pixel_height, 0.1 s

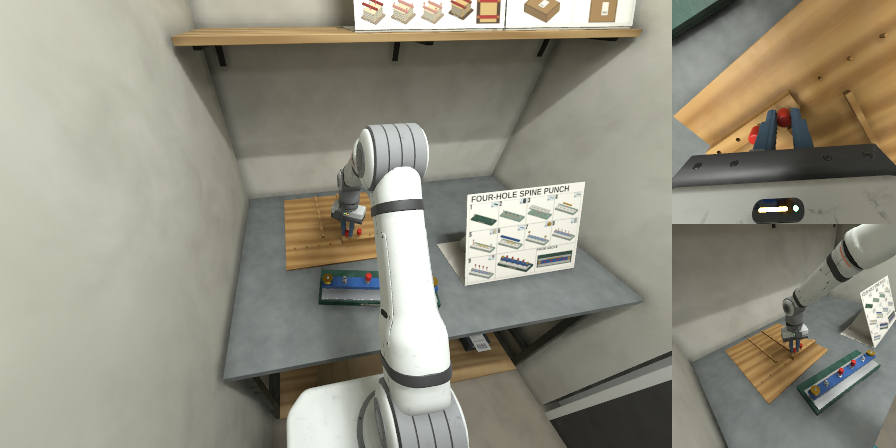R 42 625 646, -1 100 0, -93 0 36, 17. Base. Camera 692, 0 67 74, 100 0 0

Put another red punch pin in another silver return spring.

R346229079500500500492 B500500500
